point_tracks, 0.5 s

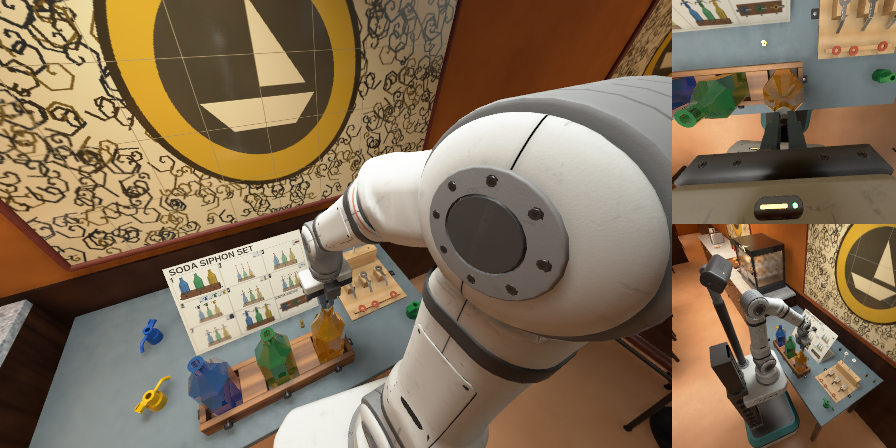R -23 192 613, 0 75 66, 90 -29 33, 9. Base. Camera 1578, 0 -76 -65
0: (324.5, 269.9, 0.534)
1: (320.5, 302.6, 0.608)
2: (331.2, 298.1, 0.618)
base: (0.000, 0.000, 0.000)

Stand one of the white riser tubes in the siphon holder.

0: (325.0, 273.4, 0.542)
1: (321.4, 305.1, 0.617)
2: (331.1, 301.0, 0.625)
